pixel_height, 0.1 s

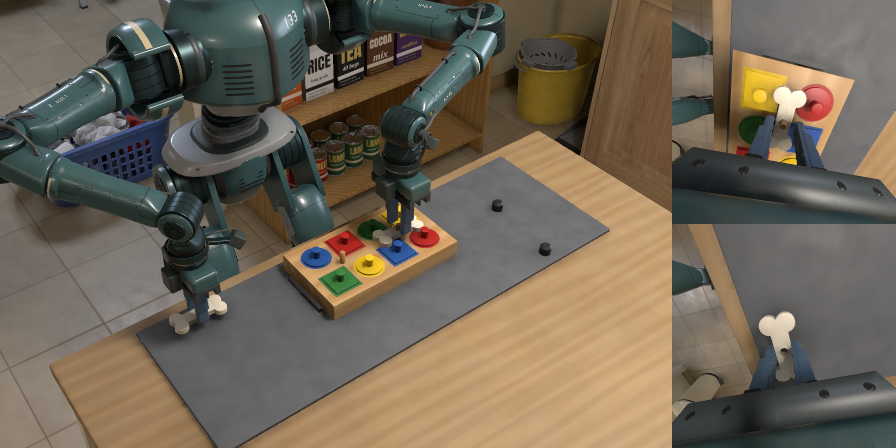R -253 1036 992, 0 100 0, 59 0 -81, 21. L 99 997 1173, 0 100 0, 58 0 -82, 28. Base. Camera 1073, -1 65 76, 100 2 0

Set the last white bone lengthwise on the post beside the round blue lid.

R207289076500500500490 L407207108500498500505 B500500500
